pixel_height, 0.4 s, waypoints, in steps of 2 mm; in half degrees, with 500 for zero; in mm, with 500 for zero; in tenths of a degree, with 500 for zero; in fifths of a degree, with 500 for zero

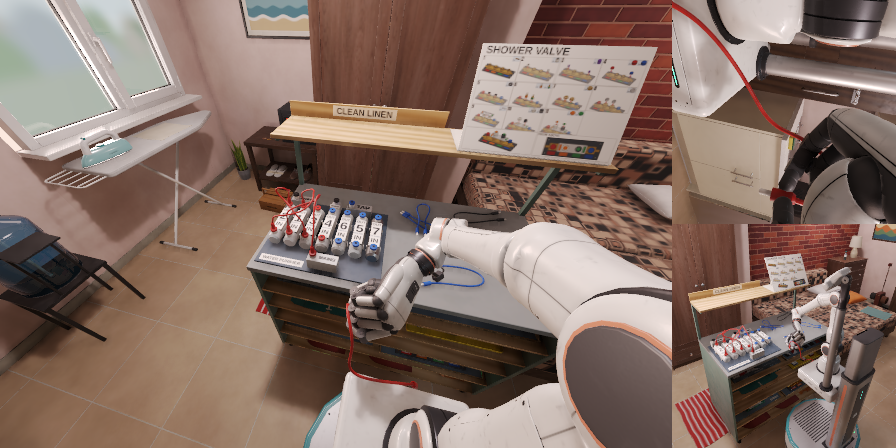R 24 514 243, -85 51 13, -17 -2 -99, 0, tips 24 52 154, 26 79 156, 9 64 89, -14 61 80, -31 59 72. Base. Head 14 43. Camera 1541, 0 69 73, 100 0 0

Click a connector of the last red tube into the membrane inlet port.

R337289492494503499500t504525487i504476485m500501501r500501500l501500500 B500500500
